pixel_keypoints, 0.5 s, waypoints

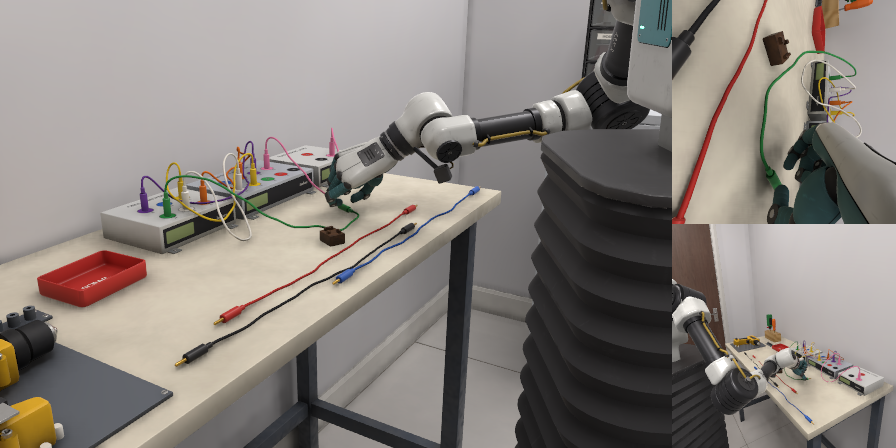R 15 -39 1238, -33 57 75, -83 19 -52, 9, tips 17 30 106, 18 64 108, 6 43 74, -10 40 66, -21 39 60. Base. Camera 390, -1 -94 -33

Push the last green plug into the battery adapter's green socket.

R531415503514474504500479502t500499500i499500500m501500500r500500500l501500499 B500500500
